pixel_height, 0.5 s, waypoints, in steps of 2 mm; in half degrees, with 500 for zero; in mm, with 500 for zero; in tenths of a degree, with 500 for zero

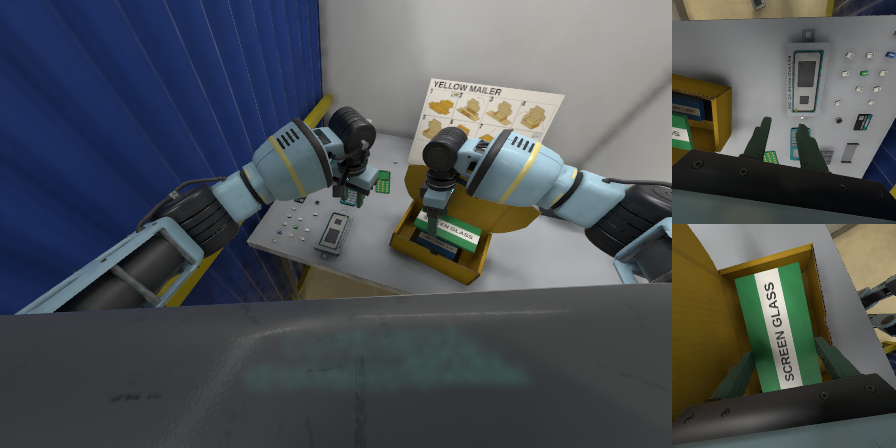R 277 475 376, 24 96 -15, -55 0 -83, 83. L 44 435 418, 7 99 12, -84 -1 54, 35. Base. Camera 1436, 0 79 61, 100 0 0

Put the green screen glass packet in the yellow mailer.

R429233450501500500498 L351198500500499500500 B500500500
